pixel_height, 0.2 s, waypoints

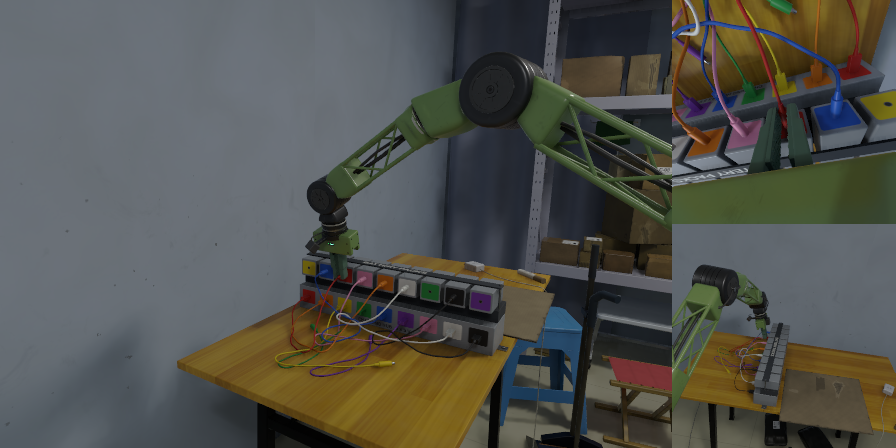R 19 353 1129, 13 97 21, -85 0 53, 10. Base. Camera 472, 0 18 98, 100 -1 0

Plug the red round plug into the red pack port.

R341277120501500499490 B500500500
